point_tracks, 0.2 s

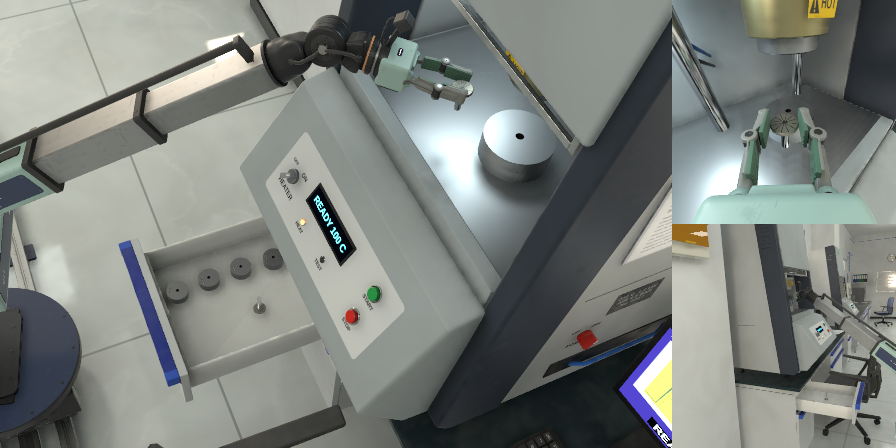R 203 -227 1333, 95 32 0, -26 78 -57, 36. Base. Camera 1712, 6 -58 -81
0: (389.3, 60.7, 1.333)
1: (461.8, 72.6, 1.349)
2: (455.9, 95.7, 1.317)
base: (0.000, 0.000, 0.000)

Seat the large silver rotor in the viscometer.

0: (410.8, 69.2, 1.330)
1: (482.7, 82.9, 1.343)
2: (478.3, 102.2, 1.316)
